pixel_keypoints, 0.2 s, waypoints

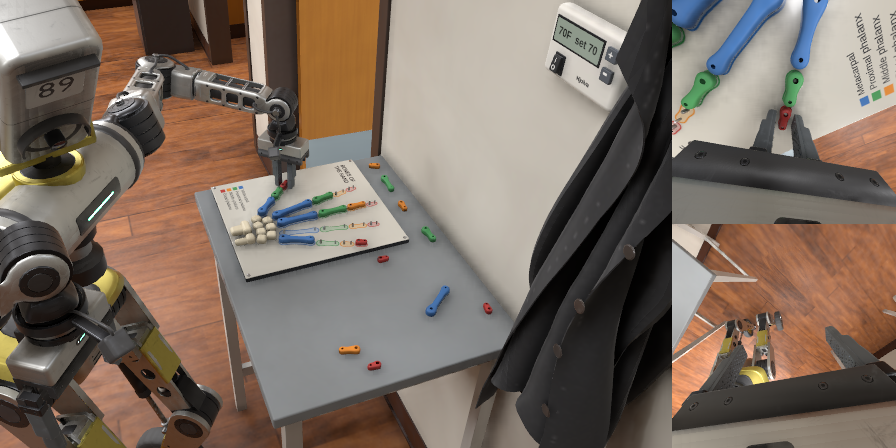R -290 197 728, -1 78 63, -24 61 -76, 110. L -124 -103 1528, -2 78 63, -92 -25 29, 23. Base. Camera 910, 1 -78 -63

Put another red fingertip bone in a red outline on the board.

R223648500 L446372500439432501457439499 B500500500
